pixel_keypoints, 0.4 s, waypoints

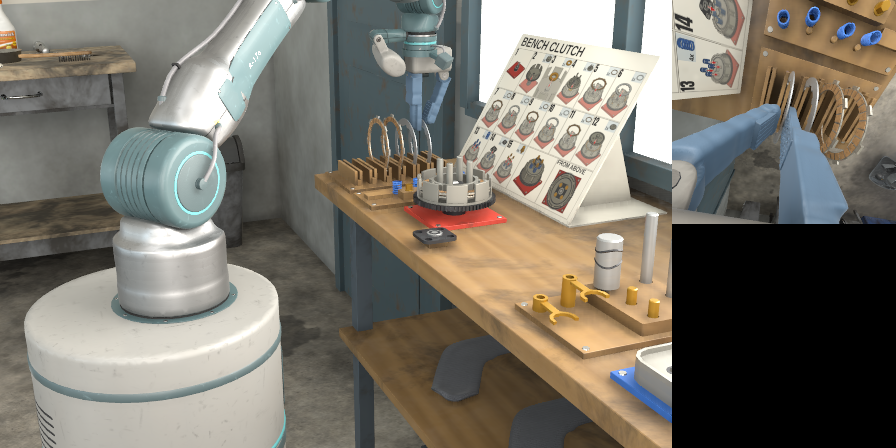R 164 -200 1674, 2 94 33, -95 12 -29, 7. Base. Camera 437, -3 -95 -31

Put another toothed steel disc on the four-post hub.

R582259500585349499576349501
